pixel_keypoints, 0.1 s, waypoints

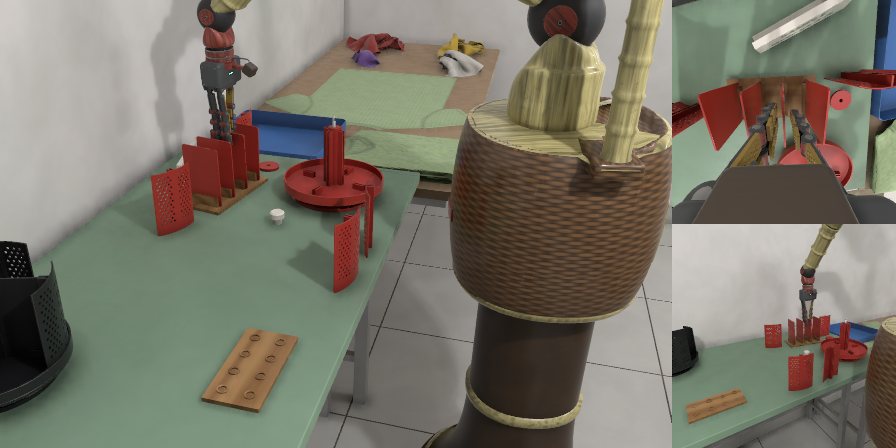R -257 -211 1612, 0 87 49, 43 -44 79, 20. Base. Camera 699, 1 -89 -46

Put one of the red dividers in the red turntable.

R386296502389372507393368497 B500500500
